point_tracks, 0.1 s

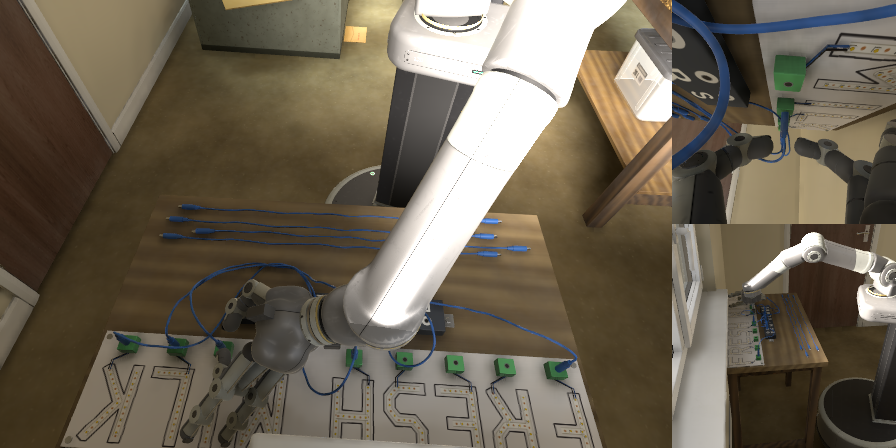R -169 175 582, -81 29 52, -6 83 -55, 24, tips 0 -25 157, 30 124 158, 0 22 160, -30 125 157. Base. Camera 645, 2 -58 -82
0: (281.3, 327.6, 0.520)
1: (225.8, 325.4, 0.594)
2: (219.5, 354.5, 0.570)
3: (0.000, -0.025, 0.157)
4: (0.030, 0.124, 0.158)
5: (0.000, 0.022, 0.160)
6: (-0.030, 0.125, 0.157)
base: (0.000, 0.000, 0.000)

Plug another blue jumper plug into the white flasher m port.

0: (290.8, 322.1, 0.498)
1: (232.0, 320.8, 0.572)
2: (225.8, 349.8, 0.549)
3: (0.000, -0.024, 0.158)
4: (0.030, 0.125, 0.157)
6: (-0.030, 0.124, 0.157)
